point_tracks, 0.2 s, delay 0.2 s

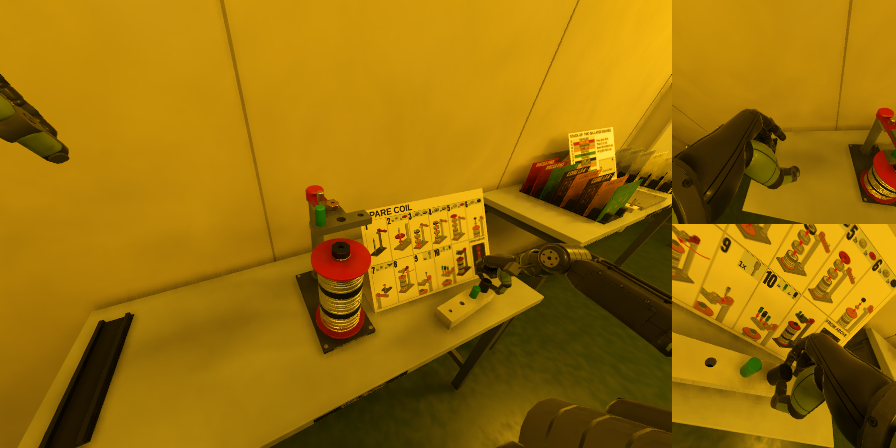R 451 182 675, -1 83 56, -24 -55 80, 13, tips 18 27 106, 17 65 108, 6 44 68, -10 40 60, -21 40 55. L -228 -70 172, 19 59 78, 75 43 -51, 29, tips 15 -16 125, 15 -77 125, 6 -43 74, -10 -41 66, -21 -39 60. Base. Head -23 34. Camera 586, 0 -83 -55
0: (501.8, 253.3, 0.608)
1: (489.2, 287.5, 0.662)
2: (480.8, 279.3, 0.688)
3: (0.018, 0.027, 0.106)
4: (0.017, 0.065, 0.108)
5: (0.006, 0.044, 0.068)
6: (-0.010, 0.040, 0.060)
7: (-0.021, 0.040, 0.055)
10: (-391.3, -183.8, 0.078)
11: (39.4, 139.3, 0.159)
12: (34.8, 124.8, 0.184)
13: (0.015, -0.016, 0.125)
14: (0.015, -0.077, 0.125)
15: (0.006, -0.043, 0.074)
16: (-0.010, -0.041, 0.066)
17: (-0.021, -0.039, 0.060)
base: (0.000, 0.000, 0.000)
head: (-0.409, 0.588)

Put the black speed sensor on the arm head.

0: (502.8, 251.9, 0.605)
1: (488.4, 284.7, 0.664)
2: (483.2, 279.7, 0.680)
3: (0.017, 0.029, 0.105)
4: (0.019, 0.060, 0.106)
5: (0.006, 0.044, 0.063)
6: (-0.010, 0.041, 0.058)
7: (-0.021, 0.041, 0.051)
10: (-388.6, -183.0, 0.078)
11: (39.9, 139.3, 0.159)
12: (35.2, 124.8, 0.184)
17: (-0.021, -0.039, 0.059)
